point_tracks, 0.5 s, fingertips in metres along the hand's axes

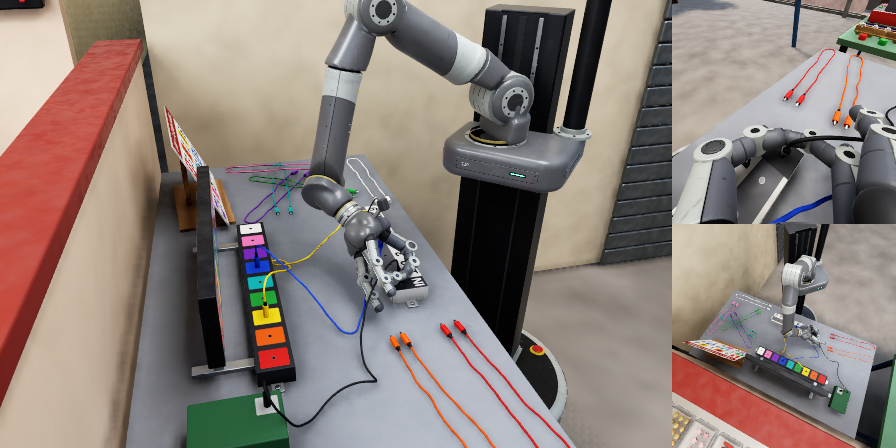R 155 111 1186, 66 70 -27, -66 37 -65, 0, tips 0 -10 157, 30 94 176, 0 7 159, -30 94 176. Base. Camera 1535, -1 -88 -48
0: (369.2, 235.5, 1.219)
1: (409.9, 273.0, 1.193)
2: (404.6, 277.1, 1.180)
3 thumb: (0.000, -0.010, 0.157)
4 index: (0.030, 0.094, 0.176)
5 middle: (0.000, 0.007, 0.159)
6 ring: (-0.030, 0.094, 0.176)
base: (0.000, 0.000, 0.000)

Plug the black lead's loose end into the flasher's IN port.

0: (365.6, 236.1, 1.224)
1: (406.1, 273.4, 1.198)
2: (400.7, 277.5, 1.185)
3 thumb: (0.000, 0.004, 0.149)
5 middle: (0.000, -0.014, 0.145)
